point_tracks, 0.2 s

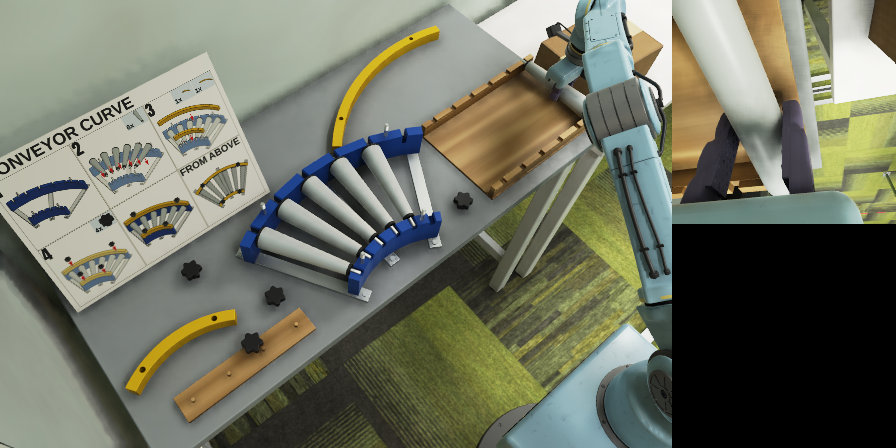R 507 -302 1309, -1 51 86, 78 -53 32, 33. Base. Camera 993, 0 -52 -86
0: (585.6, 43.4, 1.206)
1: (557.7, 91.1, 1.301)
2: (573.4, 80.1, 1.318)
base: (0.000, 0.000, 0.000)

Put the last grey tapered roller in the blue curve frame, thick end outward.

0: (587.8, 35.9, 1.186)
1: (564.7, 81.6, 1.286)
2: (570.9, 77.1, 1.292)
